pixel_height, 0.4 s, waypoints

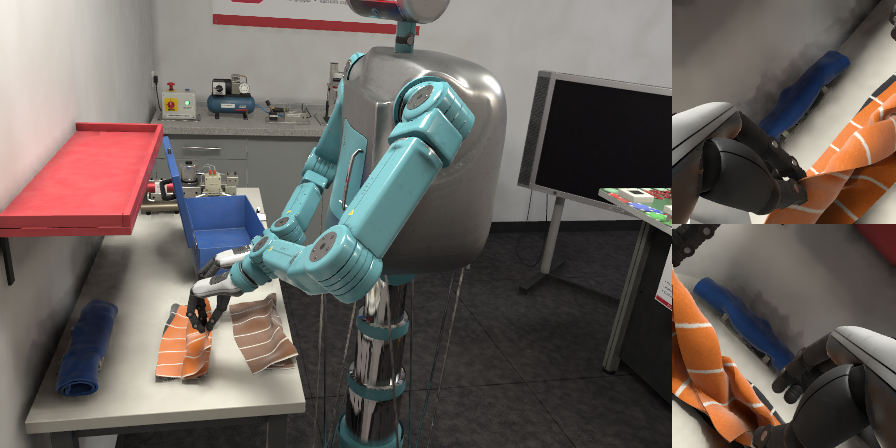R -241 685 1223, -38 91 -13, -87 -41 -29, 35, tips 15 22 125, 21 72 126, 4 72 126. L -229 658 1042, -17 98 1, 98 17 -3, 0, tips 16 -39 125, 24 -51 126, 3 -50 126. Base. Camera 768, 2 37 93, 100 -6 0

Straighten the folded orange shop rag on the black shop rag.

R218295077498503509501t500500500i500500500m500500500 L205323110t501480493i496513495m501506496
